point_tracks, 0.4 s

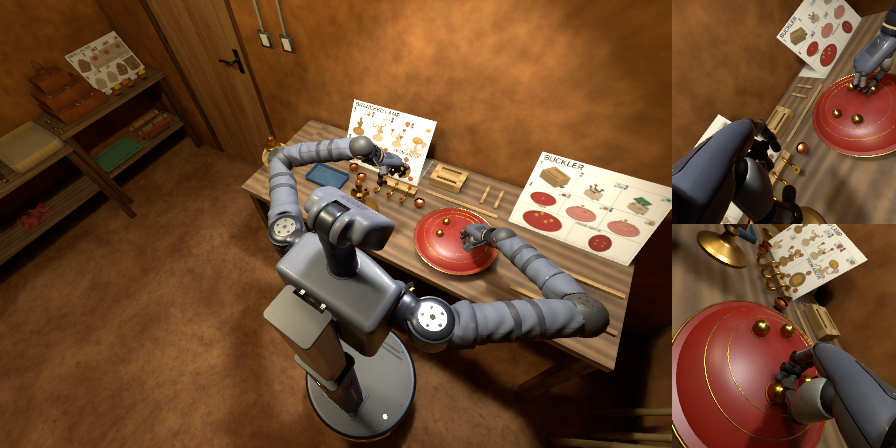R 496 77 1197, 13 56 82, -24 -78 57, 0, tips 16 58 111, 24 70 125, 6 71 125, -10 41 63, -22 39 58. L 202 -153 1146, 13 59 80, -89 42 -17, 29, tips 16 -17 107, 17 -77 108, 6 -44 74, -10 -40 66, -21 -39 60. Base. Camera 1165, -12 -59 -80
0: (475.5, 225.9, 1.099)
1: (469.3, 245.9, 1.192)
2: (466.7, 241.5, 1.203)
3: (0.016, 0.058, 0.111)
4: (0.024, 0.070, 0.125)
5: (0.006, 0.071, 0.125)
6: (-0.010, 0.041, 0.063)
7: (-0.022, 0.039, 0.058)
10: (392.1, 154.8, 1.050)
11: (385.7, 182.9, 1.142)
12: (397.4, 177.4, 1.150)
13: (0.016, -0.017, 0.107)
14: (0.017, -0.077, 0.108)
15: (0.006, -0.044, 0.074)
16: (-0.010, -0.040, 0.066)
17: (-0.021, -0.039, 0.060)
base: (0.000, 0.000, 0.000)

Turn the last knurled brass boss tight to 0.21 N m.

0: (475.0, 230.0, 1.116)
1: (468.3, 252.3, 1.202)
2: (467.4, 244.3, 1.222)
3: (0.016, 0.037, 0.123)
4: (0.023, 0.067, 0.124)
5: (0.006, 0.067, 0.124)
7: (-0.021, 0.039, 0.058)
10: (393.3, 154.5, 1.053)
11: (386.7, 182.7, 1.144)
12: (398.4, 177.3, 1.153)
13: (0.016, -0.016, 0.107)
